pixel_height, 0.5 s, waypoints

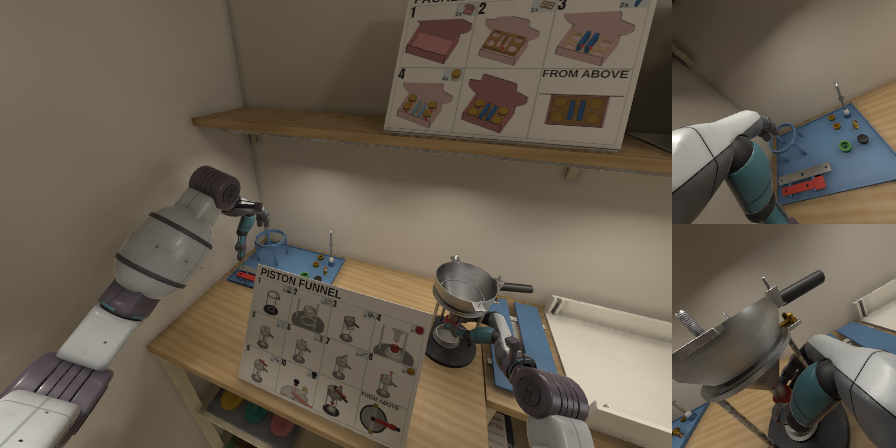R 324 602 474, -62 47 63, 71 0 70, 28, tips 21 33 153, 30 82 155, 6 81 154. L -254 468 671, -7 100 0, -13 -1 -99, 119, tips 22 30 142, 30 -146 143, 5 -146 144. Base. Camera 696, 0 52 85, 100 0 0

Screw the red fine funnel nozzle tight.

R454320092499449500485t500513497i500489497m500496499 L253239227500499500500t499500500i500500500m500500500 B500500500
